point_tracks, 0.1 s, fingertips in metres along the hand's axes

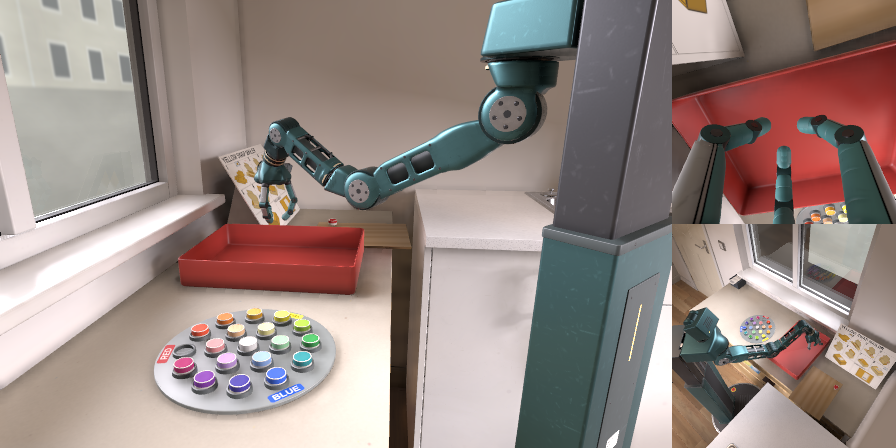R -171 -23 1183, 1 96 27, 63 21 -75, 37, tips 0 -26 152, 23 13 152, -23 13 152. Base. Camera 1239, -1 -96 -27
0: (271.7, 171.8, 1.150)
1: (268.6, 212.7, 1.204)
2: (279.1, 216.6, 1.162)
3 thumb: (0.000, -0.026, 0.152)
4 index: (0.023, 0.013, 0.152)
5 middle: (-0.023, 0.013, 0.152)
base: (0.000, 0.000, 0.000)

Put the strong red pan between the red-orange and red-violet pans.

0: (282.0, 168.4, 1.203)
1: (279.0, 207.6, 1.259)
2: (288.2, 211.4, 1.214)
4 index: (0.024, 0.014, 0.153)
